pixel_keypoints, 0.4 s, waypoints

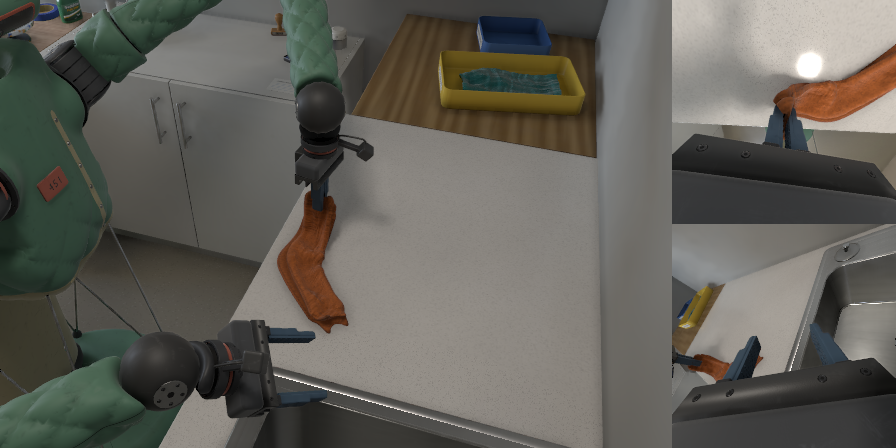R -35 190 823, 79 11 60, 21 87 -44, 70. L -32 -42 1193, -2 76 65, -44 58 -69, 5. Base. Camera 840, 2 -75 -66

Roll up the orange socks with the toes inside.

R403693521474643519487738520 L492347422489435431495428428 B500500500
